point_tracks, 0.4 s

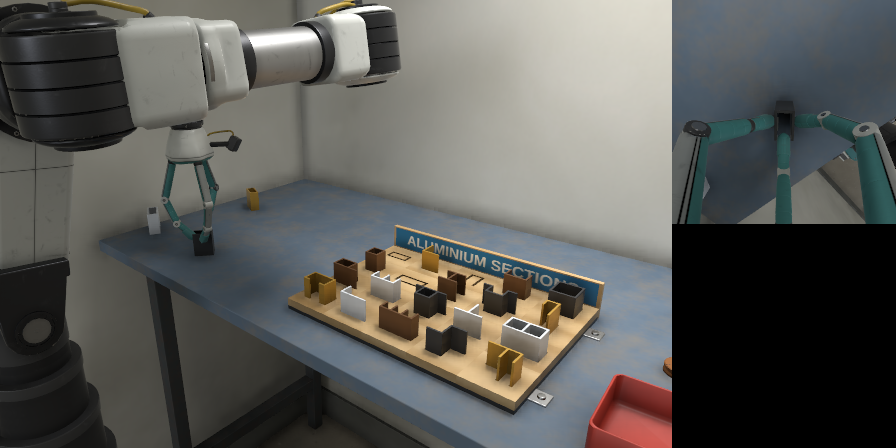R -261 18 1032, 2 94 35, -39 33 -86, 20, tips 0 -19 200, 16 10 200, -10 5 200. Base. Camera 1217, -2 -94 -35
0: (190.9, 171.3, 0.990)
1: (204.3, 228.7, 1.049)
2: (191.5, 236.0, 1.015)
3: (0.000, -0.019, 0.200)
4: (0.016, 0.010, 0.200)
5: (-0.010, 0.005, 0.200)
base: (0.000, 0.000, 0.000)

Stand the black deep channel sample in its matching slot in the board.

0: (190.9, 171.3, 0.990)
1: (203.4, 229.3, 1.047)
2: (192.5, 235.4, 1.018)
3: (0.000, -0.018, 0.200)
5: (-0.002, 0.002, 0.200)
